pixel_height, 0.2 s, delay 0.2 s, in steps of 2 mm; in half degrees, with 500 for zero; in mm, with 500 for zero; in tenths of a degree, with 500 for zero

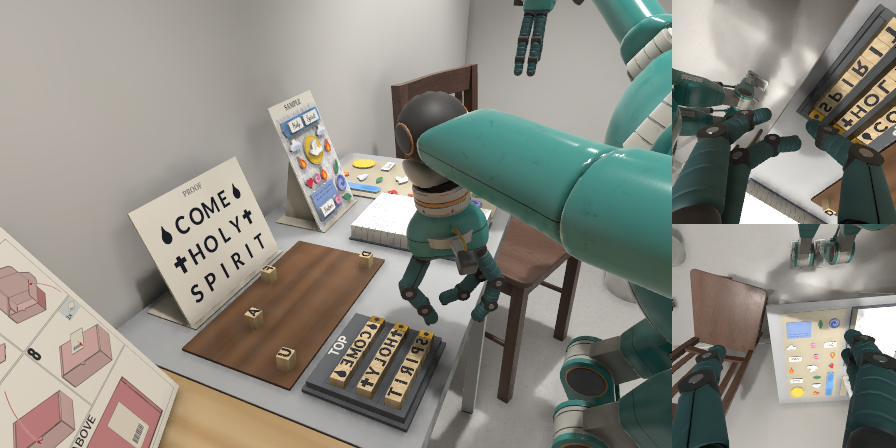R 383 180 995, 0 100 0, -47 0 -88, 126, tips 0 -75 146, 12 74 147, -12 74 147. L 133 376 471, 18 98 2, -98 18 -4, 22, tips 0 33 146, 12 -22 147, -12 11 130. Base. Camera 1223, -2 47 88, 100 4 0

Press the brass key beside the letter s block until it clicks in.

R530060522 L456308423500500500504t500504500i500500500m500500500 B500500500
